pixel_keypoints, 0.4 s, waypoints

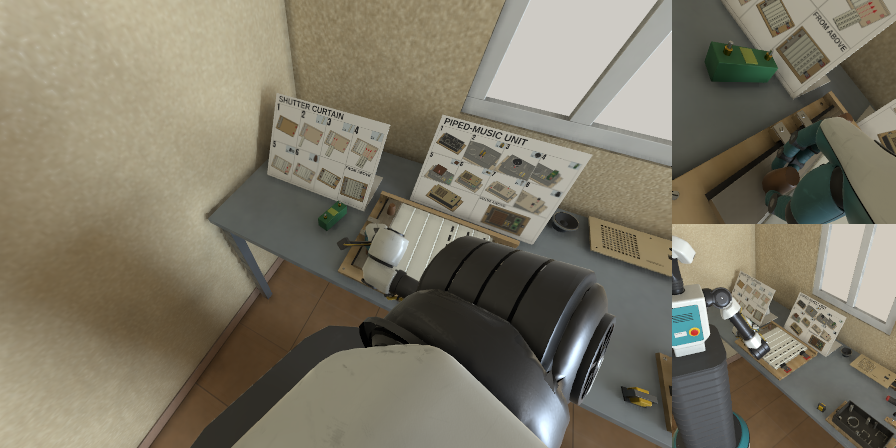R 106 78 824, 0 59 81, 3 -81 58, 19, tips 16 30 124, 24 64 125, 5 64 125, -10 43 56, -22 42 51. Base. Head -42 54. Camera 1542, 0 -59 -81

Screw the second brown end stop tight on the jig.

R538502501531538510537532492t499520493i499491497m500492497r500500500l500500500 B500500500
